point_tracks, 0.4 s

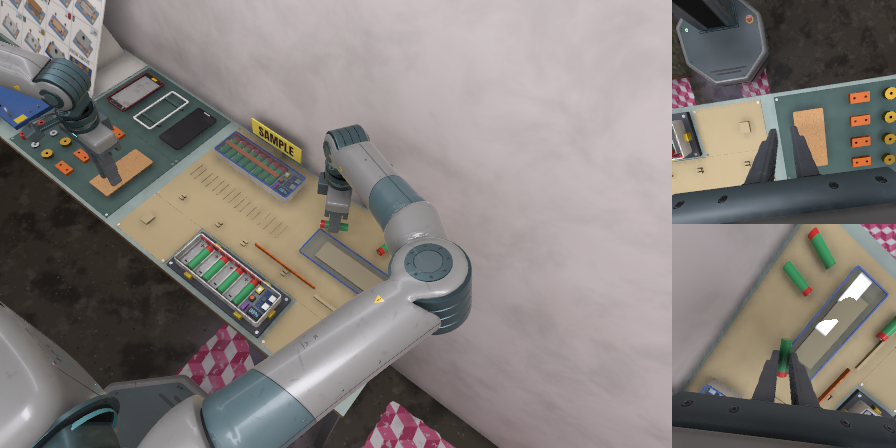R -3 -2 1053, -9 53 84, -12 84 -54, 17. L -503 -108 1030, -9 53 84, -79 -55 26, 22. Base. Camera 949, 9 -53 -84
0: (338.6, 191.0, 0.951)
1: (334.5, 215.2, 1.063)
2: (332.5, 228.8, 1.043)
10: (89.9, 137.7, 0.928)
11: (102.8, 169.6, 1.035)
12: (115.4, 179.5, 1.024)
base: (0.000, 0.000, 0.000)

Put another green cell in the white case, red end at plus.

0: (318.9, 198.4, 0.924)
1: (310.9, 225.2, 1.030)
2: (319.7, 234.2, 1.020)
10: (90.0, 137.6, 0.929)
11: (102.9, 169.6, 1.035)
12: (115.5, 179.5, 1.025)
